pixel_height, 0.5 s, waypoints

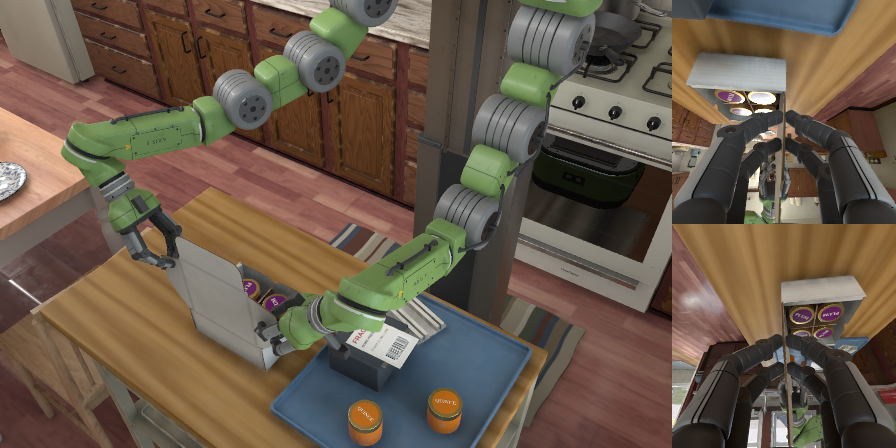R -357 811 822, 47 81 -36, 62 -1 78, 0, tips 18 -7 147, 18 9 147, -18 9 147, -18 -7 147. L -151 854 681, -63 68 37, -50 0 -86, 0, tips 19 7 147, 18 -8 146, -18 -8 147, -18 7 146. Base. Camera 1004, -3 67 75, 100 4 0

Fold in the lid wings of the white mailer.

R175254194500543500500t500519491i500477488m500476488r500520488 L275321150500457501500t500484491i500521488m500522488r500480489 B500500500
